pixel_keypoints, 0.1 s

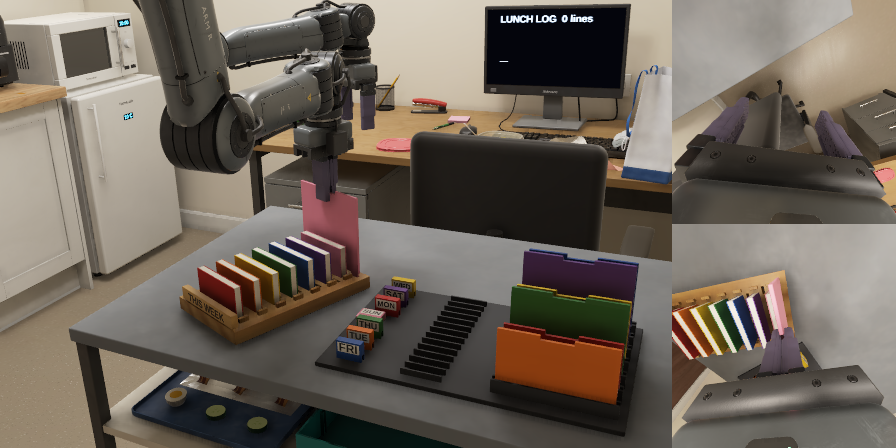R -17 -55 1277, 4 93 36, 76 -26 60, 4. L 45 -228 1587, 4 93 36, -42 -31 85, 94. Base. Camera 1410, -4 -93 -36

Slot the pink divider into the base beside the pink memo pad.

R486356502485457503493453500 L518260500
